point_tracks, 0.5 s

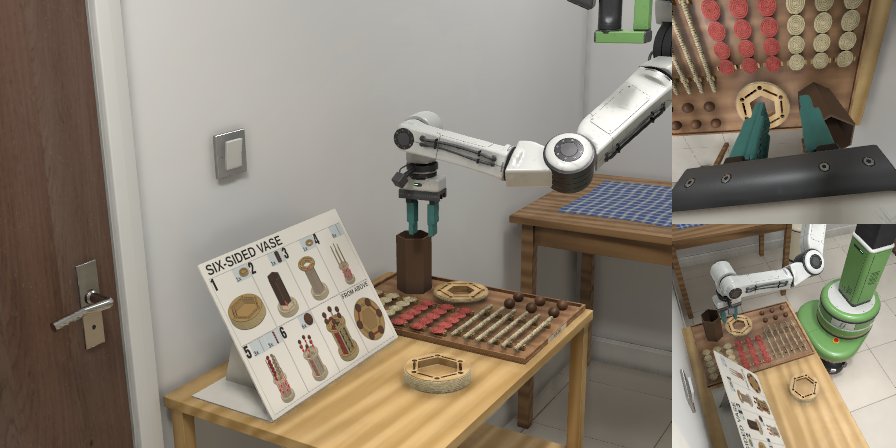R 194 11 2041, 4 96 28, -88 -10 46, 36. Base. Camera 774, -3 -96 -28
0: (421.4, 175.7, 2.008)
1: (433.6, 229.4, 2.029)
2: (410.3, 226.7, 2.054)
base: (0.000, 0.000, 0.000)

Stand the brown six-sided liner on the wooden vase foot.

0: (421.3, 175.4, 2.008)
1: (432.1, 228.9, 2.030)
2: (411.4, 226.5, 2.053)
